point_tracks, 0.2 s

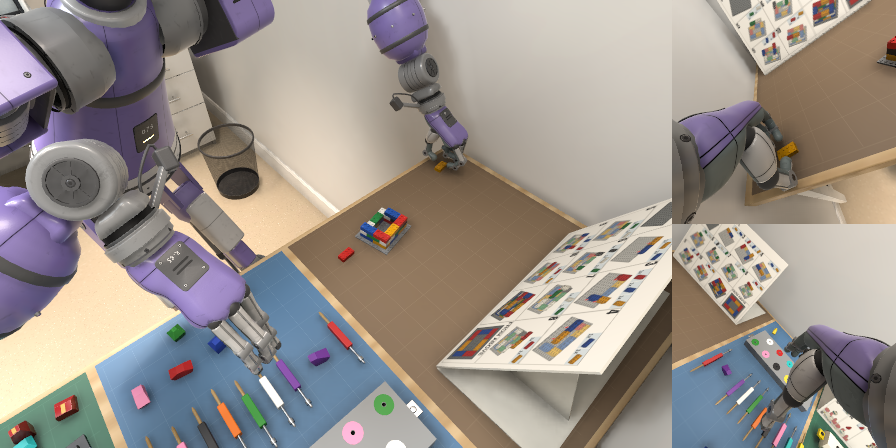R -124 116 479, 4 66 75, 85 37 -37, 96, tips 15 -12 123, 21 106 124, 4 106 125, -13 107 122. L 257 -144 982, 3 67 74, -74 -48 47, 17, tips 17 -25 106, 17 -69 108, 6 -43 74, -10 -40 66. Base. Camera 655, -4 -66 -75
0: (201.5, 261.0, 0.389)
1: (194.6, 299.8, 0.500)
2: (268.9, 344.7, 0.457)
3: (0.015, -0.012, 0.123)
4: (0.021, 0.106, 0.124)
5: (0.004, 0.106, 0.125)
6: (-0.013, 0.107, 0.122)
10: (449.2, 121.6, 0.893)
11: (434.1, 160.6, 0.990)
12: (447.1, 166.9, 0.973)
13: (0.017, -0.025, 0.106)
14: (0.017, -0.069, 0.108)
15: (0.006, -0.043, 0.074)
16: (-0.010, -0.040, 0.066)
base: (0.000, 0.000, 0.000)

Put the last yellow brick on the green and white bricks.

10: (448.2, 125.8, 0.901)
11: (434.3, 164.5, 0.997)
12: (445.0, 169.8, 0.983)
13: (0.018, -0.029, 0.106)
14: (0.018, -0.064, 0.108)
15: (0.006, -0.043, 0.075)
